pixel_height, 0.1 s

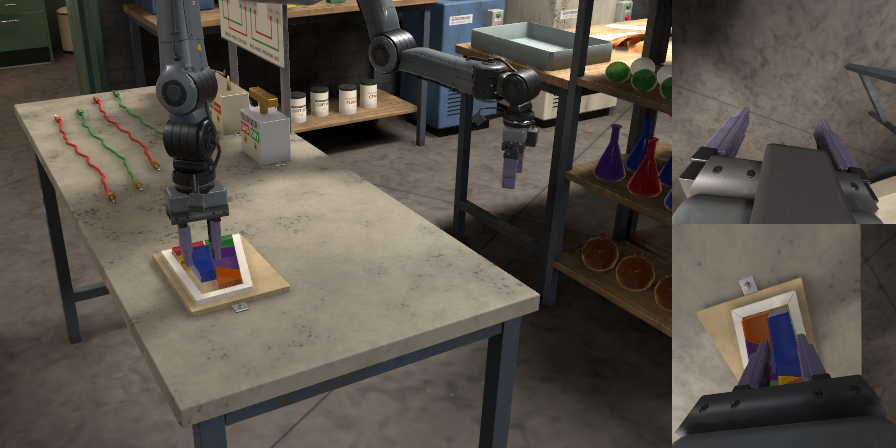R -233 604 1160, 0 100 -1, -93 0 -38, 37. L 402 664 1658, 0 100 0, -36 0 -93, 94. Base. Camera 674, 0 43 90, 100 1 0

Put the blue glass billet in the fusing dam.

R201256066500499501490 L512174010 B500500500
